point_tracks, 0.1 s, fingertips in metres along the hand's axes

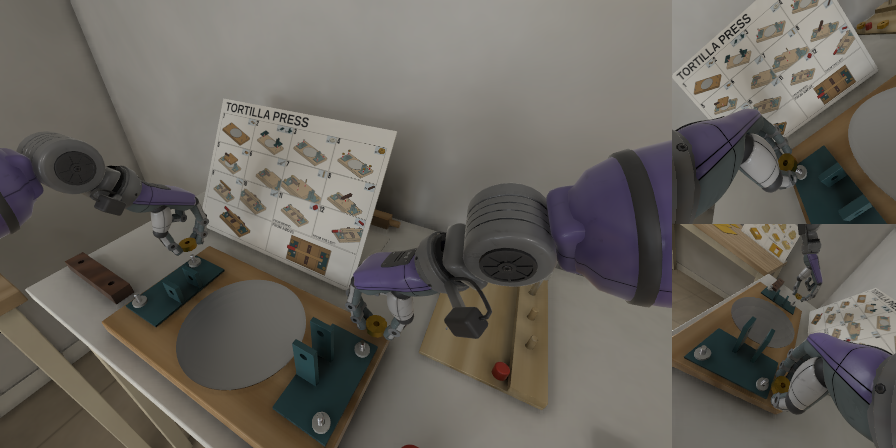R 57 138 421, 1 81 59, -81 -34 47, 22, tips 15 28 125, 24 65 126, 6 66 125, -10 42 56. L -272 33 560, 0 80 60, -55 50 -67, 23, tips 15 -26 125, 23 -64 125, 6 -64 126, -10 -43 56. Base. Camera 445, 0 -81 -59
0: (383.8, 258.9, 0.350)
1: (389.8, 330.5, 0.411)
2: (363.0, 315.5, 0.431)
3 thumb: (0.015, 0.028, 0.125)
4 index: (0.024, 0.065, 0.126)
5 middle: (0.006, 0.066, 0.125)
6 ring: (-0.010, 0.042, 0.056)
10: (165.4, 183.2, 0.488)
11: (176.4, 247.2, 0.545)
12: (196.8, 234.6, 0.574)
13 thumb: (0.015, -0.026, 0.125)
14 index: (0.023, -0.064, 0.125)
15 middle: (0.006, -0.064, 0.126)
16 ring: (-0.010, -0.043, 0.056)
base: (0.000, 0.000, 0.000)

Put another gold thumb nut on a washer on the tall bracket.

0: (370.7, 261.6, 0.342)
1: (374.1, 331.5, 0.407)
2: (356.4, 321.7, 0.419)
3 thumb: (0.015, 0.038, 0.122)
4 index: (0.023, 0.061, 0.124)
5 middle: (0.006, 0.062, 0.124)
10: (165.1, 182.9, 0.487)
11: (179.8, 244.6, 0.550)
12: (193.3, 236.4, 0.569)
13 thumb: (0.014, -0.034, 0.123)
14 index: (0.023, -0.062, 0.124)
15 middle: (0.006, -0.058, 0.124)
16 ring: (-0.010, -0.043, 0.055)
